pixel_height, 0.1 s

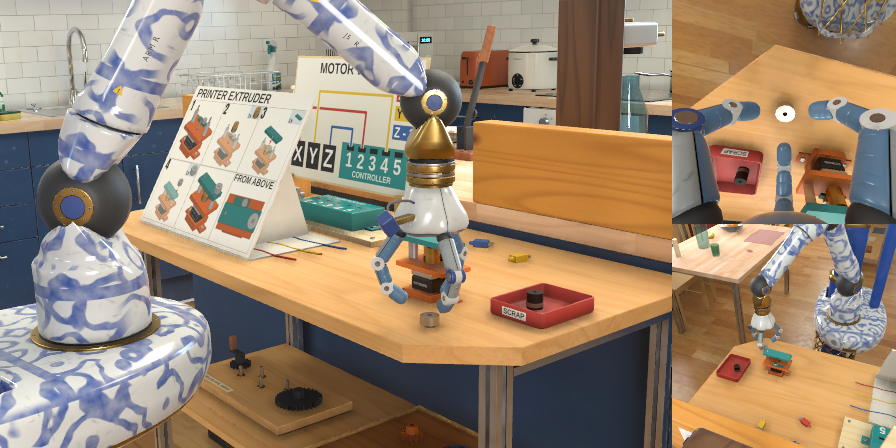R 111 339 1062, 0 100 0, -34 0 94, 57, tips 0 -36 138, 32 19 138, -32 18 138. Base. Camera 375, -1 22 98, 100 3 0

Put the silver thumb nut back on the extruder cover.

R429306026500500500492t500505497i494497496m505496496 B500500500
